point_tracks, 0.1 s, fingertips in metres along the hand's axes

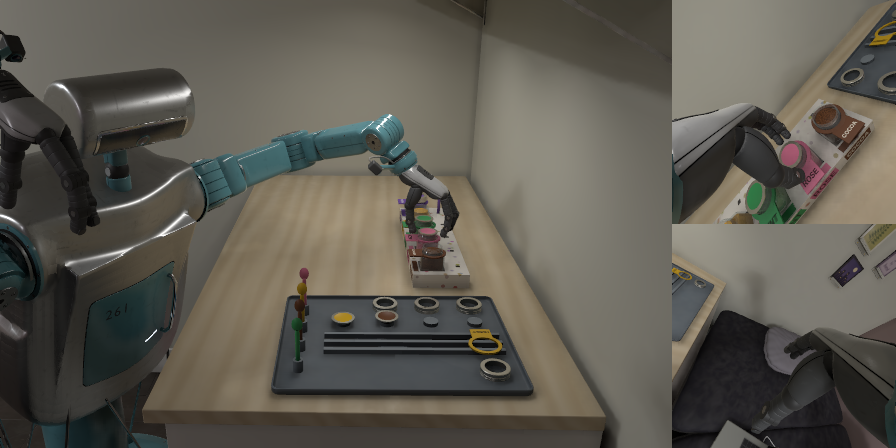R -292 -17 626, 0 93 36, 88 17 -45, 96, tips 15 -12 123, 21 106 124, 4 106 125. L 197 10 1329, 1 94 33, -97 -7 23, 50, tips 15 -14 125, 24 -80 126, 7 -79 125. Base. Camera 566, 0 -93 -36
0: (22.6, 84.7, 0.583)
1: (7.0, 197.2, 0.652)
2: (84.4, 215.3, 0.600)
3 thumb: (0.015, -0.012, 0.123)
4 index: (0.021, 0.106, 0.124)
5 middle: (0.004, 0.106, 0.125)
10: (430.0, 172.9, 1.290)
11: (411.1, 226.4, 1.337)
12: (444.2, 228.9, 1.321)
13 thumb: (0.015, -0.014, 0.125)
14 index: (0.024, -0.080, 0.126)
15 middle: (0.007, -0.079, 0.125)
base: (0.000, 0.000, 0.000)

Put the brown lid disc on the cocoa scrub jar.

10: (430.1, 171.3, 1.289)
11: (411.1, 224.8, 1.336)
12: (444.3, 227.3, 1.320)
